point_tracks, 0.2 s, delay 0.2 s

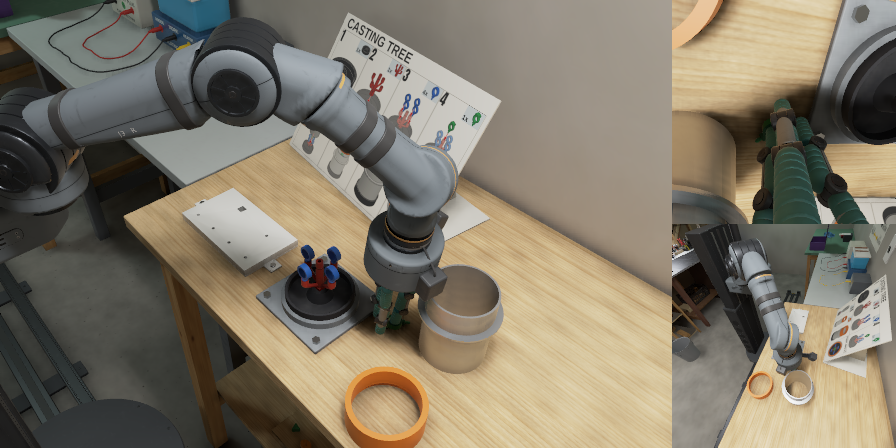R 76 145 907, -8 66 75, -99 0 -11, 17. Base. Camera 1575, 1 -75 -66
0: (396.5, 270.5, 0.818)
1: (396.1, 317.1, 0.909)
2: (372.2, 317.5, 0.905)
base: (0.000, 0.000, 0.000)

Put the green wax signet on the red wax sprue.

0: (391.5, 266.6, 0.826)
1: (395.8, 319.0, 0.909)
2: (371.8, 319.0, 0.908)
